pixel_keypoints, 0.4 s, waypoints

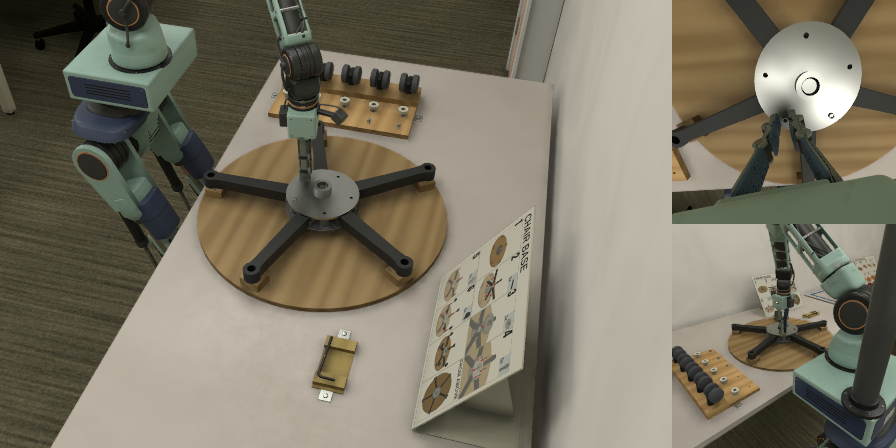R -69 -123 1606, 0 71 70, -7 70 -71, 16. Base. Camera 1116, 1 -71 -70

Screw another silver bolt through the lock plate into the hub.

R467354500466411499471425500 B500500500
